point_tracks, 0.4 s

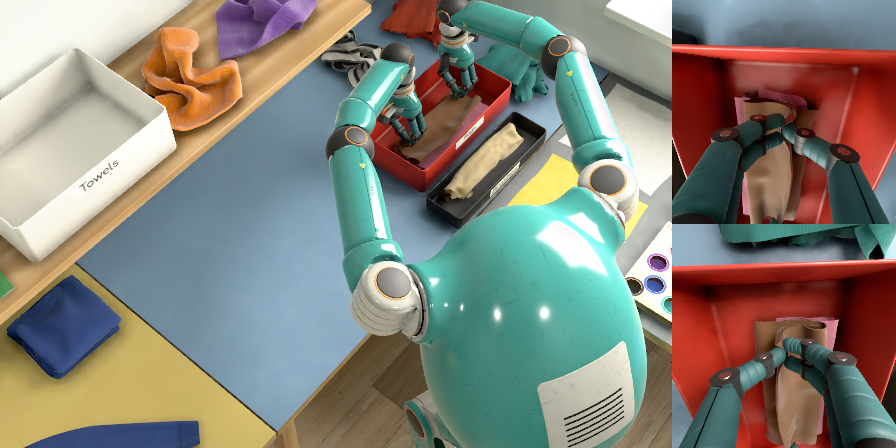R 294 -325 2108, 15 64 75, 74 43 -52, 0, tips 0 -7 143, 12 7 145, -12 7 145. L 165 -202 2028, 15 64 76, -74 -43 51, 0, tips 0 7 143, 12 -8 145, -12 -8 145. Base. Camera 1614, -4 -57 -82
0: (454.3, 49.2, 2.018)
1: (453.2, 87.1, 2.113)
2: (459.9, 90.1, 2.103)
3: (0.000, -0.007, 0.143)
4: (0.012, 0.007, 0.145)
5: (-0.012, 0.007, 0.145)
10: (401.2, 98.1, 1.937)
11: (402.7, 134.8, 2.033)
12: (409.4, 138.0, 2.022)
13: (0.000, 0.007, 0.143)
14: (0.012, -0.008, 0.145)
15: (-0.012, -0.008, 0.145)
base: (0.000, 0.000, 0.000)

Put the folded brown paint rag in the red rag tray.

0: (453.7, 49.4, 2.019)
1: (451.5, 86.9, 2.115)
2: (458.2, 89.9, 2.105)
3: (0.000, -0.001, 0.141)
4: (0.012, 0.002, 0.143)
5: (-0.012, 0.001, 0.143)
10: (401.1, 97.8, 1.939)
11: (401.3, 134.0, 2.036)
12: (408.1, 137.5, 2.026)
13: (0.000, 0.002, 0.141)
14: (0.012, -0.002, 0.143)
15: (-0.012, -0.003, 0.143)
